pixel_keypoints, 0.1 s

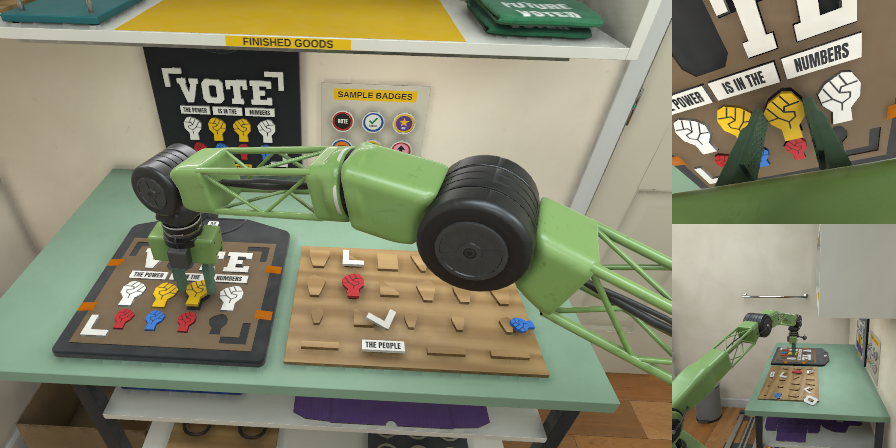R -260 123 849, -2 80 61, 100 7 -6, 43. Base. Camera 648, 2 -80 -61

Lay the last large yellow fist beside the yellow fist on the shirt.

R350523502348595501377598502 B500500500
